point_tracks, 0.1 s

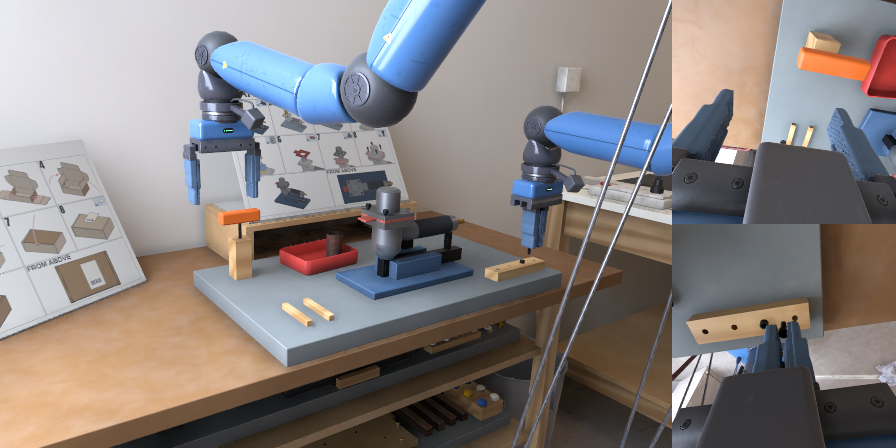R 385 33 1148, -2 96 27, 82 -14 55, 8. L -189 -52 989, -2 96 27, 83 -13 54, 94. Base. Camera 419, 2 -96 -27
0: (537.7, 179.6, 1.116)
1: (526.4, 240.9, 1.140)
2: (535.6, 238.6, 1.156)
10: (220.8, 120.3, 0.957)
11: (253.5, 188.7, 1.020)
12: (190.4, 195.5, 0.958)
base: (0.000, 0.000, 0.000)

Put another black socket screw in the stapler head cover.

0: (522.5, 168.8, 1.098)
1: (513.2, 231.1, 1.123)
2: (519.0, 229.3, 1.136)
10: (220.6, 120.4, 0.957)
11: (253.3, 188.8, 1.020)
12: (190.2, 195.7, 0.959)
